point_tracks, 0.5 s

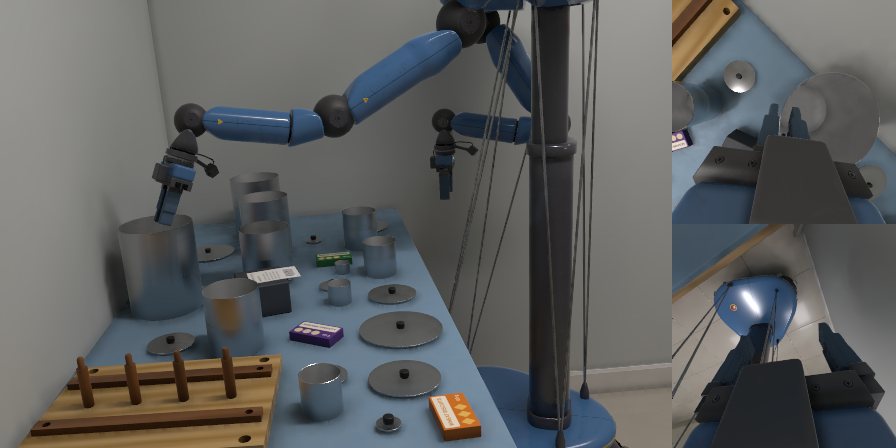R 349 -102 2062, 8 96 26, 25 -28 93, 94. L -379 -12 1435, -28 96 2, -56 -17 81, 18. Base. Camera 574, -8 -96 -27
0: (444.2, 153.2, 2.030)
1: (443.7, 195.0, 2.009)
2: (447.2, 186.7, 2.114)
10: (177.5, 165.0, 1.433)
11: (159.7, 216.1, 1.450)
12: (165.7, 219.0, 1.419)
base: (0.000, 0.000, 0.000)

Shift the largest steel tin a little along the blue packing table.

0: (444.2, 153.2, 2.030)
1: (443.7, 195.1, 2.009)
2: (447.2, 186.8, 2.114)
10: (180.8, 186.1, 1.446)
11: (163.0, 236.5, 1.463)
12: (168.9, 239.8, 1.433)
